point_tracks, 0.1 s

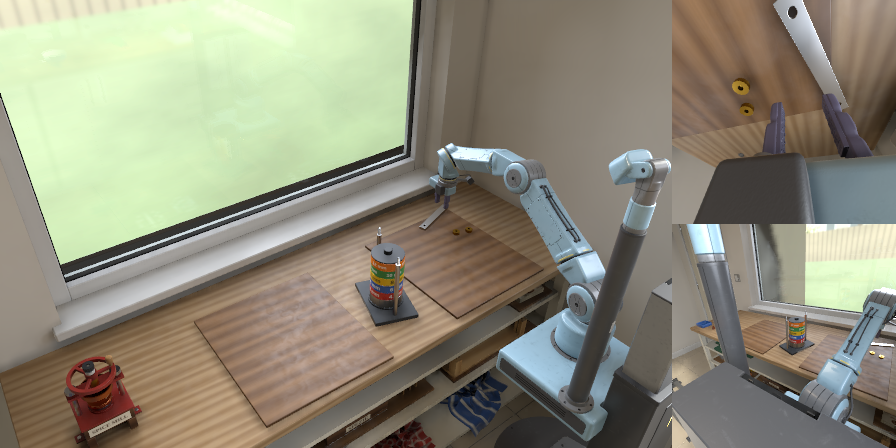R 400 -71 2130, 1 83 55, -52 -47 71, 38. Base. Camera 1241, -1 -83 -56
0: (447.3, 174.9, 2.063)
1: (449.4, 207.3, 2.109)
2: (438.9, 200.2, 2.150)
base: (0.000, 0.000, 0.000)

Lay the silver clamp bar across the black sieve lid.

0: (451.7, 174.5, 2.108)
1: (454.7, 205.5, 2.158)
2: (441.7, 199.8, 2.192)
